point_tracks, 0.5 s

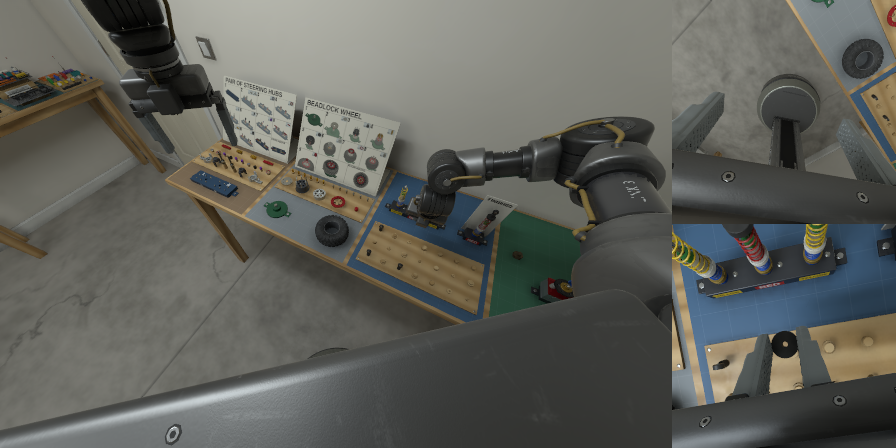R 286 -17 753, 19 20 96, 90 36 -25, 25. L -264 -160 437, 0 58 81, 98 -16 11, 110. Base. Camera 722, 0 -58 -81
0: (427.4, 208.6, 0.638)
1: (413.4, 215.7, 0.759)
2: (426.6, 220.3, 0.748)
10: (160.8, 71.1, 0.339)
11: (234.1, 136.9, 0.444)
12: (164.2, 144.8, 0.429)
base: (0.000, 0.000, 0.000)

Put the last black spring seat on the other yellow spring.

0: (416.6, 171.7, 0.664)
1: (406.6, 184.8, 0.783)
2: (416.4, 188.2, 0.774)
10: (160.6, 71.0, 0.339)
11: (234.0, 136.8, 0.444)
12: (164.1, 144.8, 0.430)
